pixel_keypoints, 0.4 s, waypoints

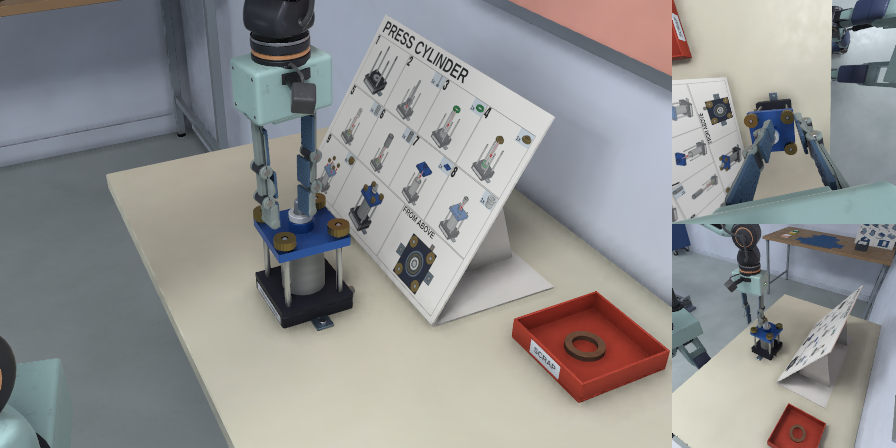R -56 -25 967, 1 85 53, -83 31 -47, 37. Base. Camera 1474, -1 -84 -54

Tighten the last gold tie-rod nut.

R444378520463496525433526514 B500500500
